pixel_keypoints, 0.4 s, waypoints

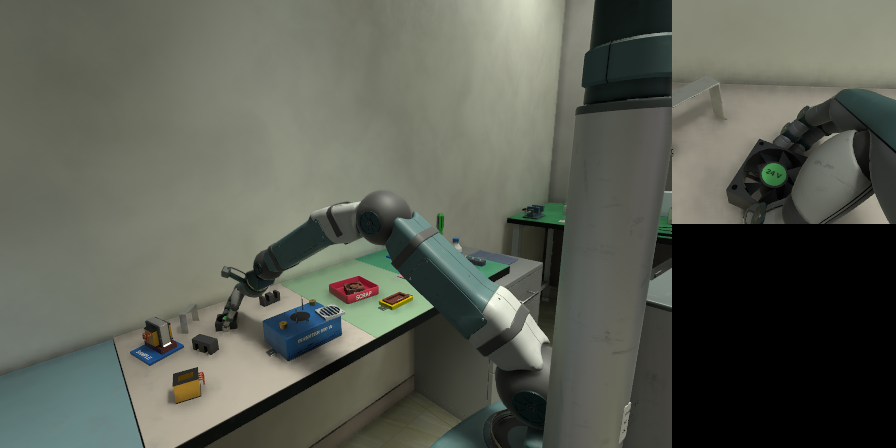R -300 260 937, -47 88 1, -24 -14 96, 54, tips 16 13 124, 24 81 125, 6 82 126. Camera 469, -5 -97 -22

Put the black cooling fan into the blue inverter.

R398575499394643512389633490t500507500i500497500m500496499
